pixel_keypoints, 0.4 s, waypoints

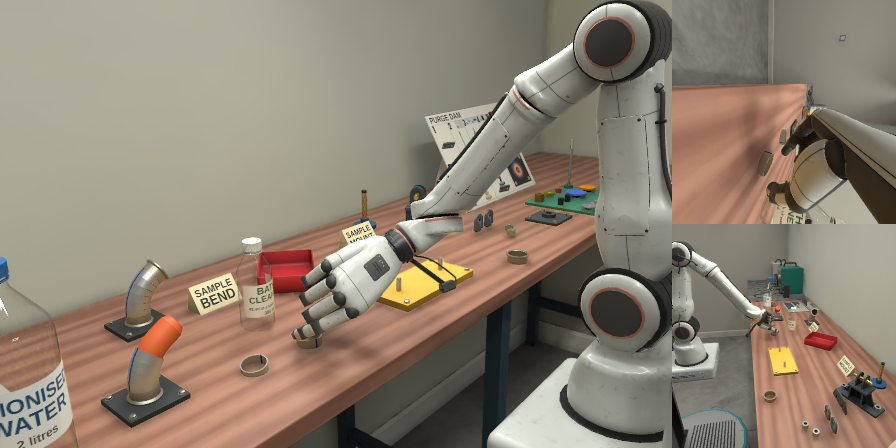R -43 175 1084, -71 51 49, -40 28 -87, 34, tips 21 28 177, 21 105 178, 9 62 105, -14 57 94, -30 56 84. Base. Camera 525, -4 -96 -29

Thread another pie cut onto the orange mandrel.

R524621508483654509469677505t500499500i500500500m500500500r500500500l500500500 B500500500
